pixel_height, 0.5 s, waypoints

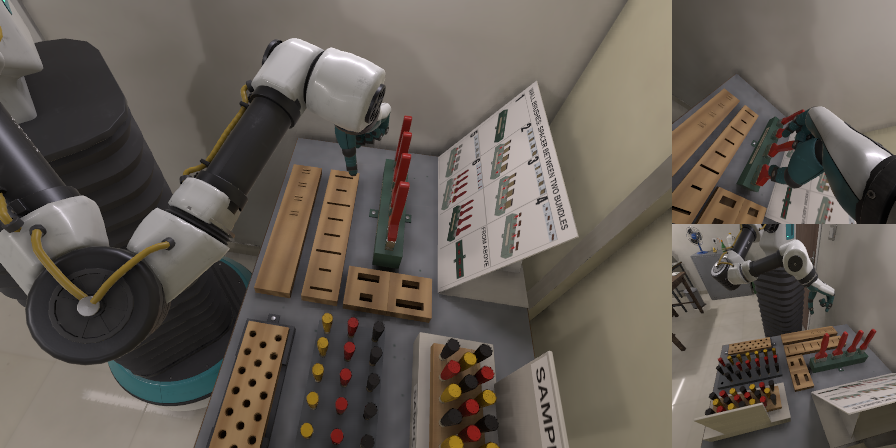R 46 439 462, 12 99 0, 15 -2 99, 33, tips 15 14 124, 15 79 126, 6 43 74, -10 40 66, -21 39 59. Base. Camera 704, 2 81 58, 100 -3 0

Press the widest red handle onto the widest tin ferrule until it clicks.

done
